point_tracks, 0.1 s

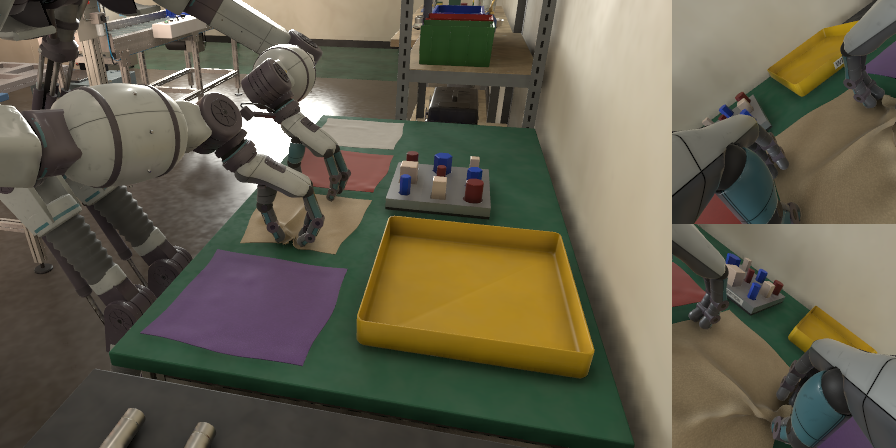R -87 17 998, 4 88 47, 100 0 -8, 23, tips 22 38 152, 30 81 155, 6 82 154. L -43 -77 1175, 2 89 45, -94 -14 32, 48, tips 22 -25 153, 30 -94 155, 5 -91 155. Base. Camera 1303, 0 -88 -47
0: (284.1, 173.5, 0.942)
1: (277.9, 232.0, 1.000)
2: (300.6, 232.1, 0.997)
3: (0.022, 0.038, 0.152)
4: (0.030, 0.081, 0.155)
5: (0.006, 0.082, 0.154)
10: (313.4, 136.6, 1.121)
11: (301.7, 186.7, 1.186)
12: (329.7, 190.3, 1.164)
13: (0.022, -0.025, 0.153)
14: (0.030, -0.094, 0.155)
15: (0.005, -0.091, 0.155)
base: (0.000, 0.000, 0.000)

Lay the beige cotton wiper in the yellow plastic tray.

0: (284.4, 174.8, 0.943)
1: (274.0, 233.1, 1.002)
2: (305.1, 233.2, 0.997)
3: (0.022, 0.024, 0.153)
4: (0.030, 0.088, 0.155)
5: (0.006, 0.088, 0.154)
10: (313.7, 138.2, 1.122)
11: (302.4, 188.2, 1.187)
12: (330.0, 191.7, 1.165)
13: (0.022, -0.024, 0.153)
14: (0.030, -0.092, 0.155)
15: (0.005, -0.092, 0.154)
